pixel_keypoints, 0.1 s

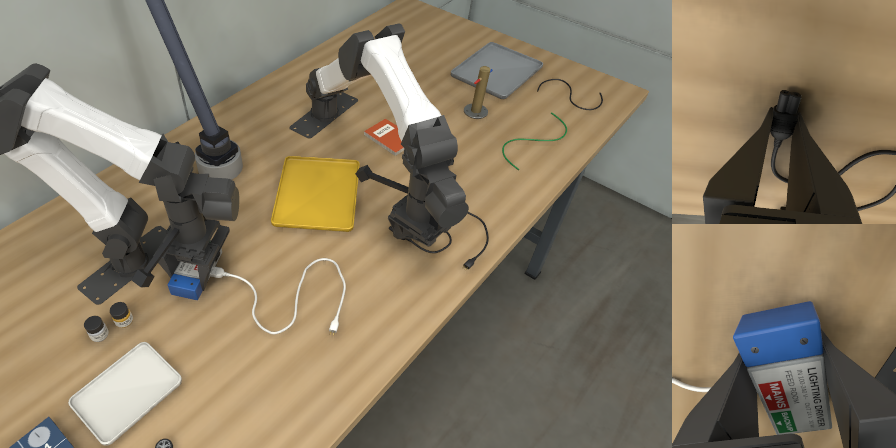R -272 106 1050, -1 67 74, -97 -20 17, 55. L 129 14 1136, 2 67 74, 71 -53 47, 19. Camera 865, 0 -67 -74

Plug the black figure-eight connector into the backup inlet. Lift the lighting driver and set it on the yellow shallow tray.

R339519500368587501336577499 L567443499567501497557513502
